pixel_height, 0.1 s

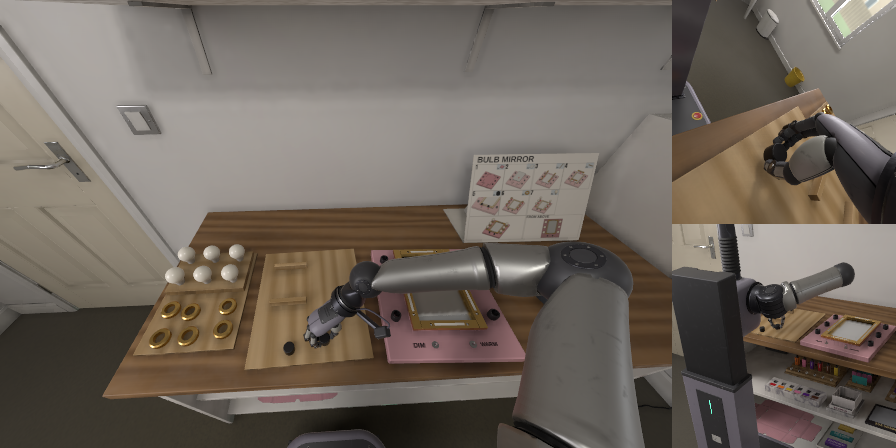R -27 550 200, 0 100 0, -94 0 -34, 20, tips 13 22 104, 20 55 105, 5 55 105, -8 35 48. Base. Head -3 43. Camera 600, 0 68 73, 100 0 0

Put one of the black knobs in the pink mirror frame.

R325336056500500500486t500501500i500499499m500498500r500500502 B500500500
